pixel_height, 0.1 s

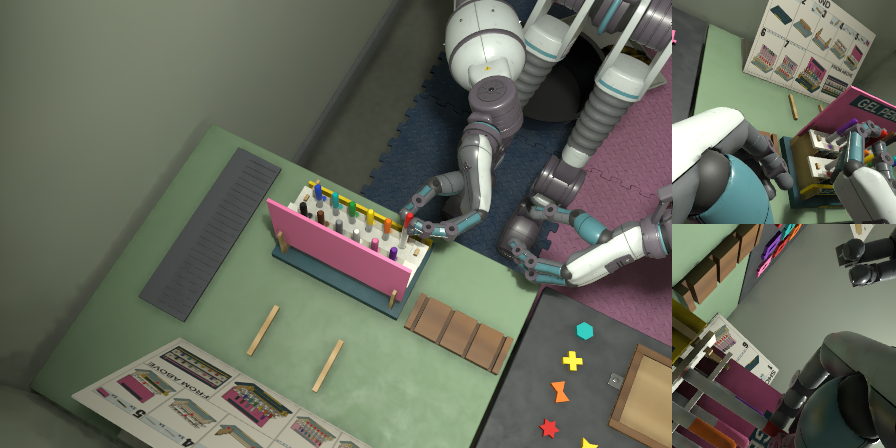R 117 951 386, -89 -9 -45, 45 0 -89, 6, tips 21 43 153, 29 69 155, 5 70 154. L 308 983 378, -65 47 60, 51 -31 80, 40, tips 21 -28 153, 30 -88 155, 6 -88 154. Camera 1147, -1 93 37, 100 1 0

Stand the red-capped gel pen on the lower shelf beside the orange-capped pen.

R414219192500500500494t504524491i500484494m501494497 L530230163500500500501t500501500i500500500m500500500
